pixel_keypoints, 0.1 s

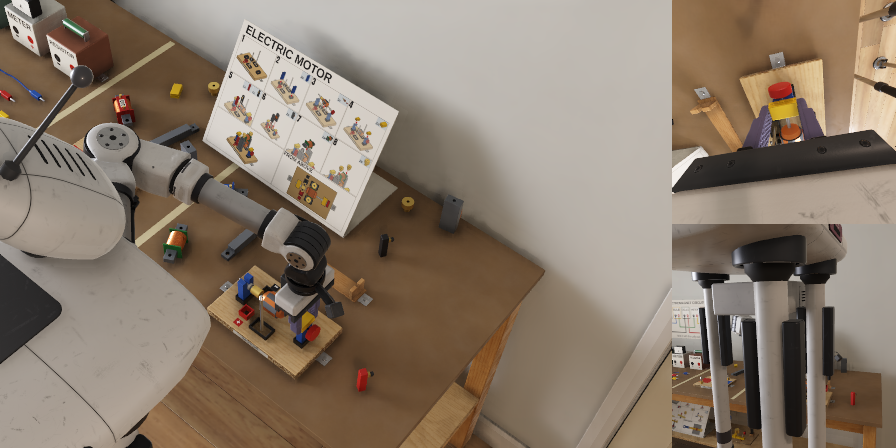R -59 177 1648, -4 63 78, -63 59 -51, 36. Base. Camera 2277, 5 -63 -77

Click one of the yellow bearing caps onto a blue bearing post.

R469590505471640499464650510
